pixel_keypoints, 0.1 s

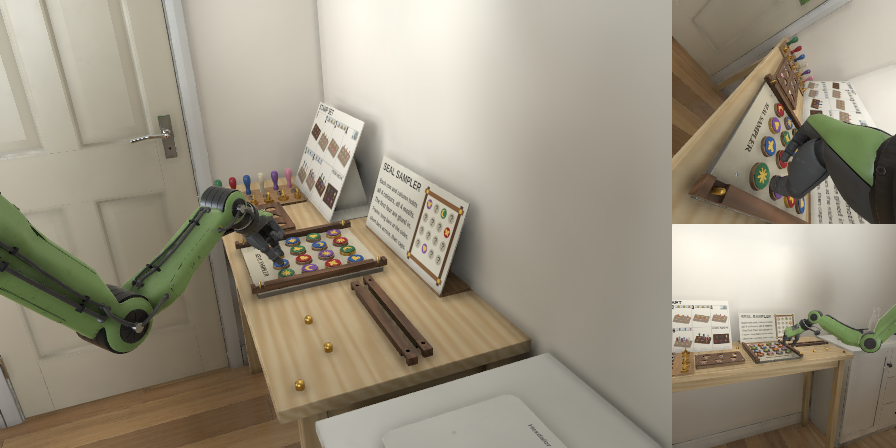R -128 71 1133, 57 72 39, -12 -40 91, 14, tips 16 26 125, 15 67 126, 6 43 74, -10 40 65. Base. Camera 561, -7 -92 -39

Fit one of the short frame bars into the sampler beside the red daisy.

R422487490452557482453543488t500500500i501499500m500500500r500500500 B500500500
